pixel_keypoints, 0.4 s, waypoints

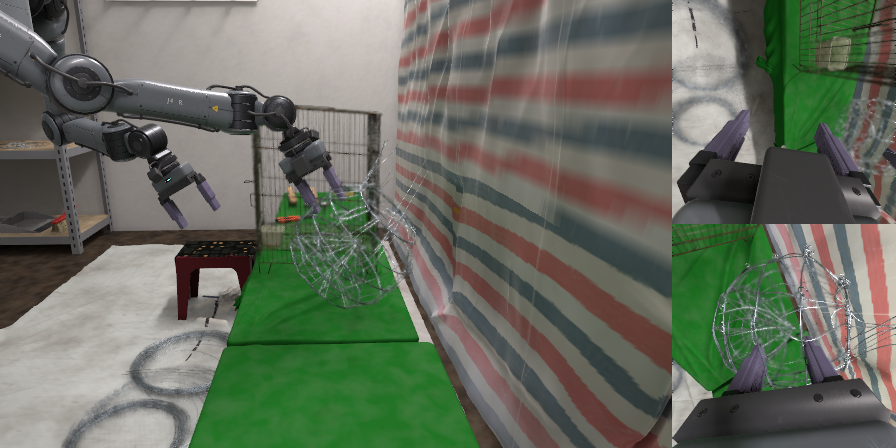R -17 -50 1018, 48 85 22, 86 -41 -30, 53. L -342 -25 1178, 50 83 26, 86 -42 -30, 94. Base. Camera 503, 0 -96 -28

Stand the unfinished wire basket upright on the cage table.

R447417553471488556493462564 L334422500380469500345498500 B500500500
